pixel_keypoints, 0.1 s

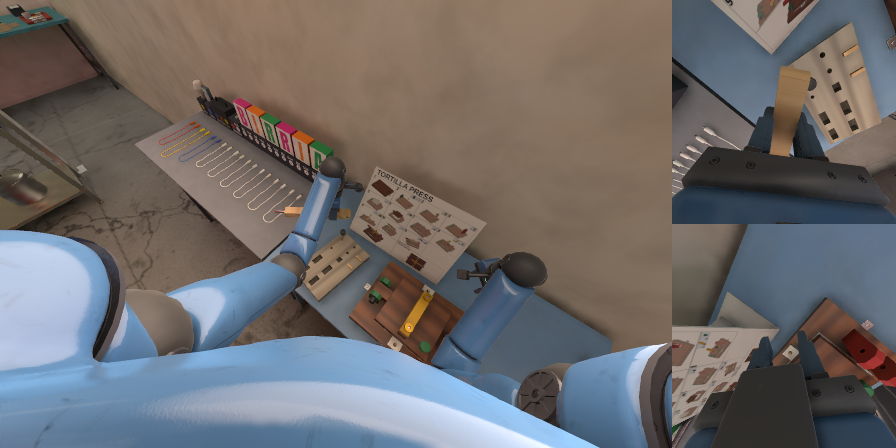R 432 179 684, 15 37 92, 12 92 -38, 38. L -10 -41 848, 0 54 84, -5 84 -54, 29. Base. Camera 870, 0 -54 -84

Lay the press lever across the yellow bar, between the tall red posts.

R660577500 L496452499496486509497480490 B499499499
